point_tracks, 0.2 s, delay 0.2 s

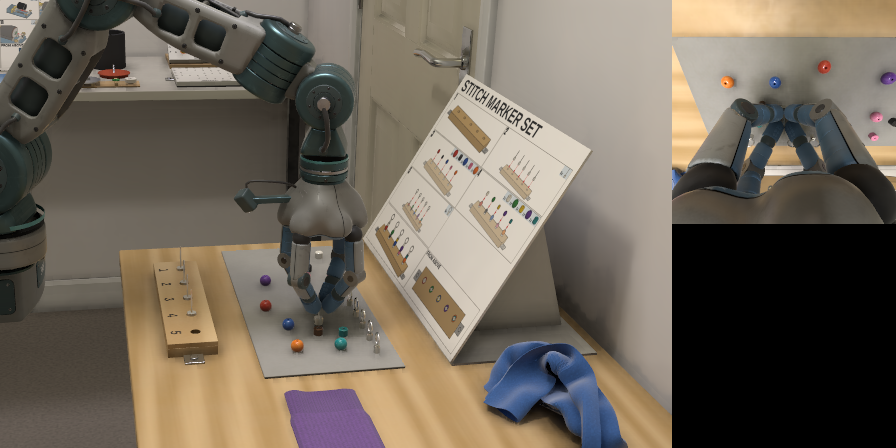R -21 93 1324, -4 94 34, 53 -27 81, 10, tips 0 -14 158, 14 0 158, 0 15 158, -14 0 158. Base. Camera 580, 4 -94 -34
0: (321.8, 206.8, 1.283)
1: (312.5, 299.5, 1.312)
2: (325.1, 291.8, 1.336)
3: (0.000, -0.014, 0.158)
4: (0.014, 0.000, 0.158)
5: (0.000, 0.015, 0.158)
6: (-0.014, 0.000, 0.158)
base: (0.000, 0.000, 0.000)

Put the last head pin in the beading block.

0: (321.8, 206.8, 1.283)
1: (314.6, 298.2, 1.316)
2: (323.1, 293.0, 1.332)
3: (0.000, -0.006, 0.157)
4: (0.007, 0.000, 0.158)
5: (0.000, 0.007, 0.157)
6: (-0.006, 0.000, 0.157)
